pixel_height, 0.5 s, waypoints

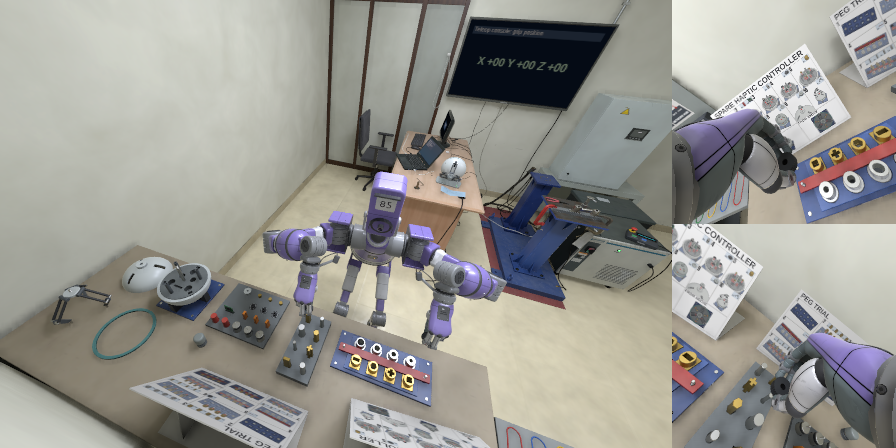R -52 758 467, 0 100 0, -23 0 -97, 22, tips 15 28 124, 24 64 125, 6 64 125, -10 43 56. L 338 757 377, 0 100 0, 23 0 97, 22, tips 14 -28 124, 24 -66 125, 7 -66 125, -10 -43 56. Base. Camera 1000, 3 63 78, 100 -6 0

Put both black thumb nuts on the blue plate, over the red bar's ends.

R308306243500501500486t502520494i498490497m500490496r500500500 L426335243500500500485t501487496i498508498m500506498r500500500 B509562477
